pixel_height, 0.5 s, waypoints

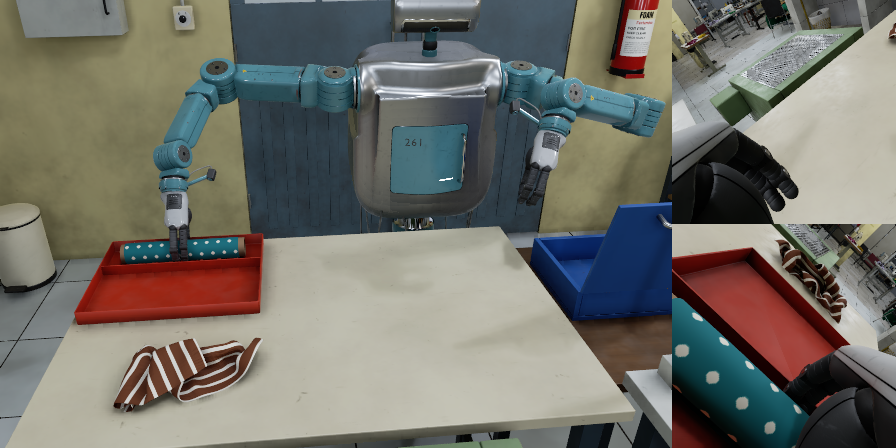R -364 660 1155, 0 100 1, 9 1 -100, 53, tips 15 13 124, 21 81 125, 4 81 125. L 391 503 1099, -25 97 5, 18 0 98, 27, tips 15 -26 124, 21 -68 125, 4 -68 125. Base. Camera 685, -1 46 89, 100 2 0

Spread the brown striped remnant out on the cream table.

R182237057500500500501t500500500i500500500m501501500 L523193182500500500501t500500500i501499500m500499501 B500500500
